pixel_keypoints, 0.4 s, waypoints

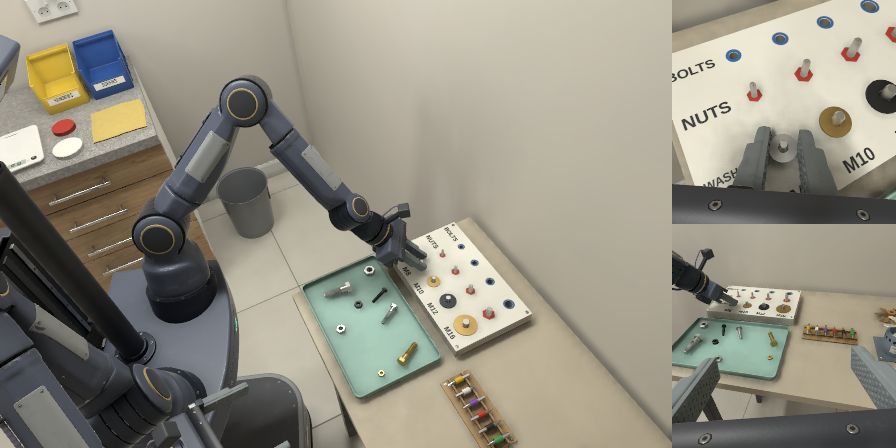R -114 293 778, 79 -25 56, 60 51 -62, 110. L 197 85 1206, 76 49 43, -12 75 -65, 22. Base. Camera 1023, -11 -66 -75

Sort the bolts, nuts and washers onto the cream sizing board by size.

R348848500403744500447839500 L546516500583568496583539504 B500500500
